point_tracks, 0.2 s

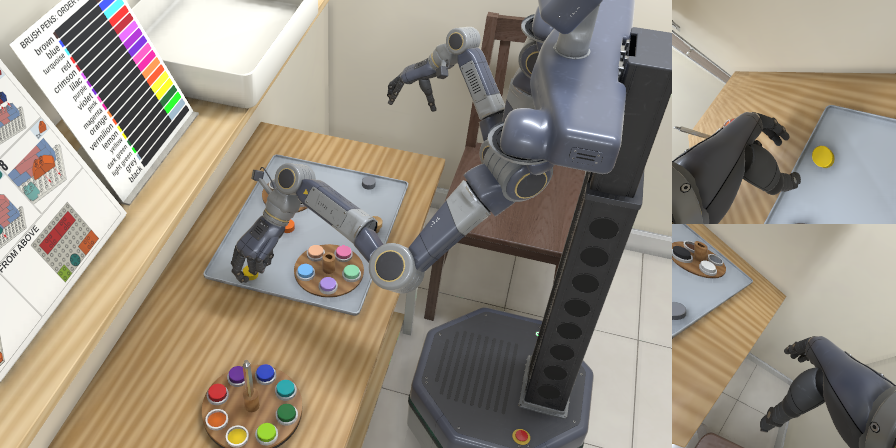R 207 -328 2116, 0 72 70, -95 -22 22, 96, tips 15 -12 123, 21 106 124, 4 106 125, -13 107 122, -28 104 102. L -181 98 1743, 0 72 70, 76 -46 47, 52, tips 15 -13 125, 24 -81 126, 6 -80 126, -10 -40 66, -21 -39 59. Base. Camera 1357, 0 -72 -70
0: (414.4, 64.6, 2.033)
1: (432.1, 106.4, 2.103)
2: (390.5, 98.7, 2.129)
3: (0.015, -0.012, 0.123)
4: (0.021, 0.106, 0.124)
5: (0.004, 0.106, 0.125)
6: (-0.013, 0.107, 0.122)
7: (-0.028, 0.104, 0.102)
10: (250.0, 228.5, 1.660)
11: (266.9, 259.0, 1.760)
12: (241.0, 274.5, 1.726)
13: (0.015, -0.013, 0.125)
14: (0.024, -0.081, 0.126)
15: (0.006, -0.080, 0.126)
16: (-0.010, -0.040, 0.066)
17: (-0.021, -0.039, 0.059)
base: (0.000, 0.000, 0.000)

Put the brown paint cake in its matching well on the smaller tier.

0: (414.4, 64.5, 2.033)
1: (432.1, 106.4, 2.103)
2: (390.5, 98.7, 2.129)
10: (253.1, 212.2, 1.696)
11: (271.0, 244.4, 1.793)
12: (242.9, 256.5, 1.765)
15: (0.006, -0.080, 0.125)
17: (-0.021, -0.039, 0.060)
